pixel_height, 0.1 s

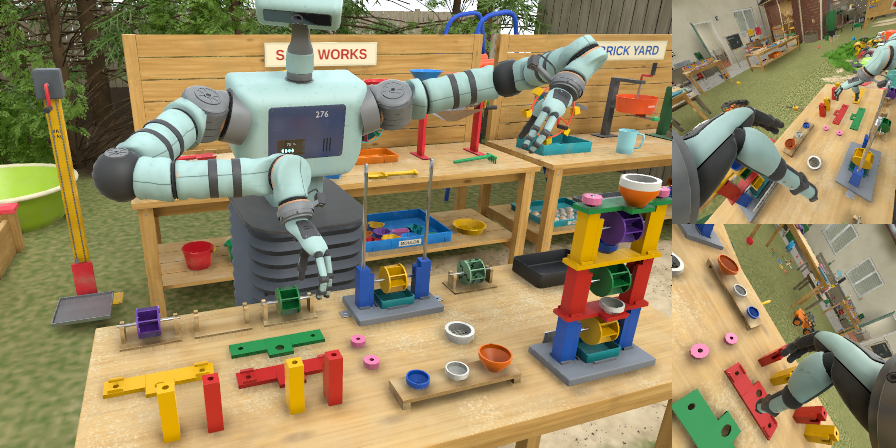R -39 436 819, -7 100 -6, 53 -2 -85, 66, tips 13 0 104, 18 78 105, 4 78 106. L 373 213 1000, -49 87 10, 21 0 98, 81, tips 13 10 103, 18 -89 104, 3 -90 105. Base. Camera 594, 0 37 93, 100 -1 0

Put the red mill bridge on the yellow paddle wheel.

R299310118502514495500t500500500i500500500m500500500 L525139381 B500500500
